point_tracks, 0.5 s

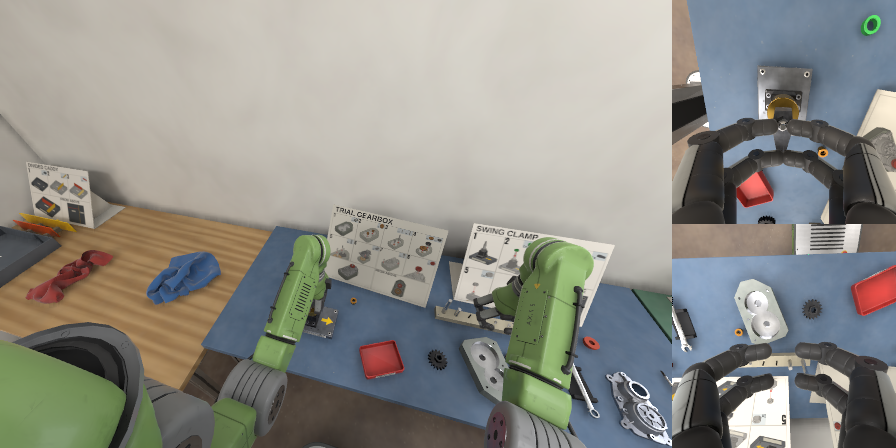R 408 255 613, 0 74 67, -97 -16 18, 22, tips 18 -19 131, 18 19 130, -18 19 130, -18 -19 131. L -61 253 771, 0 74 67, 21 -66 72, 8, tips 18 10 130, 18 -14 130, -18 -6 129, -18 6 130. Base. Camera 832, 0 -74 -67
0: (518.7, 298.0, 0.532)
1: (503.5, 324.9, 0.609)
2: (485.6, 320.9, 0.617)
3: (0.018, -0.019, 0.131)
4: (0.018, 0.019, 0.130)
5: (-0.018, 0.019, 0.130)
6: (-0.018, -0.019, 0.131)
10: (313.7, 280.0, 0.690)
11: (317.0, 297.8, 0.781)
12: (314.7, 305.5, 0.761)
13: (0.018, 0.010, 0.130)
14: (0.018, -0.014, 0.130)
15: (-0.018, -0.006, 0.129)
16: (-0.018, 0.006, 0.130)
base: (0.000, 0.000, 0.000)

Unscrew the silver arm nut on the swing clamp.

0: (518.5, 298.0, 0.532)
1: (503.4, 324.8, 0.609)
2: (485.5, 320.9, 0.616)
3: (0.018, -0.020, 0.131)
6: (-0.018, -0.019, 0.130)
10: (311.9, 275.1, 0.703)
11: (311.9, 295.3, 0.788)
12: (316.6, 298.6, 0.780)
13: (0.018, 0.005, 0.128)
14: (0.018, -0.006, 0.127)
15: (-0.018, 0.000, 0.126)
16: (-0.018, -0.001, 0.127)
